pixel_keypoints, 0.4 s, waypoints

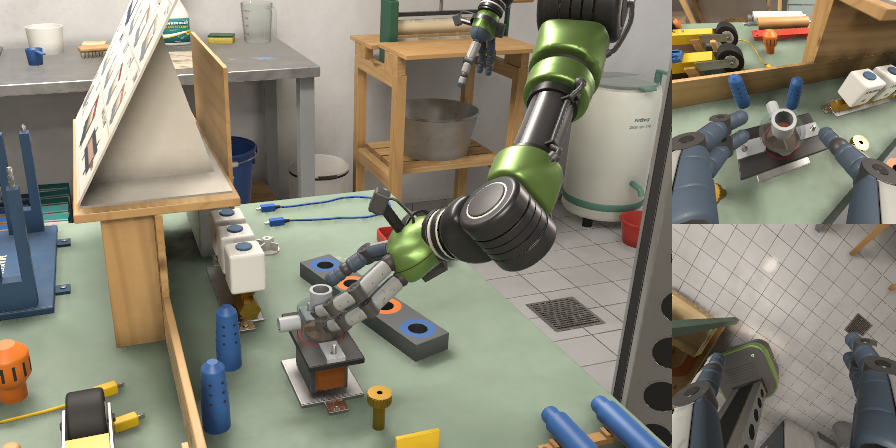R 331 -359 1803, -14 86 49, 51 -36 78, 126, tips 0 -75 146, 12 74 147, -12 74 147. L -3 84 892, -82 50 28, 7 -39 92, 77, tips 0 47 145, 12 -47 147, -12 -46 147. Base. Camera 548, 1 -92 -39

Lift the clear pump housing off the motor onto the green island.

R648202500624286500647267500 L572558512491606504485658520t500492500i500507500m500508500 B500500500
